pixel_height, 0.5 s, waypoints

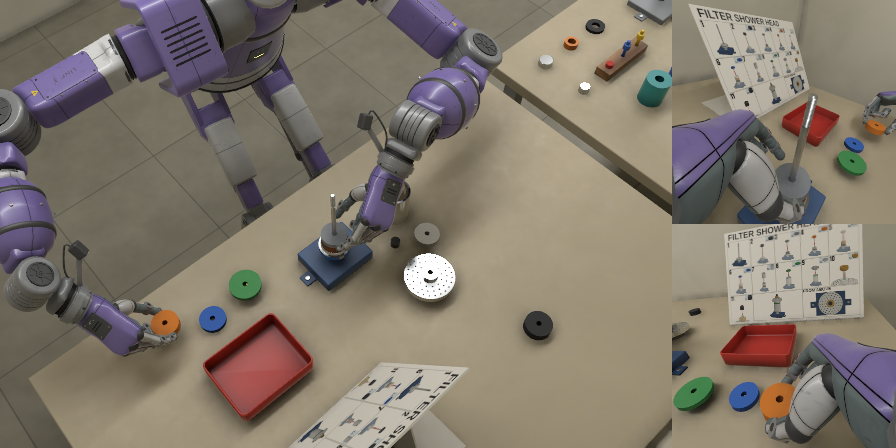R -318 1093 499, 53 76 37, 57 0 -82, 26, tips 15 18 124, 15 73 125, 6 45 67, -10 41 59. L -14 1040 654, -64 77 -5, -8 0 100, 35, tips 15 -13 124, 15 -81 125, 6 -44 74, -10 -40 66. Base. Camera 1142, -2 84 54, 100 2 0

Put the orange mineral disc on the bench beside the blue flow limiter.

R163333016499502501485t500506499i500494499m500500500r500500500 L336232093500500500501t500500500i500500500m500500500r500500500 B500500500
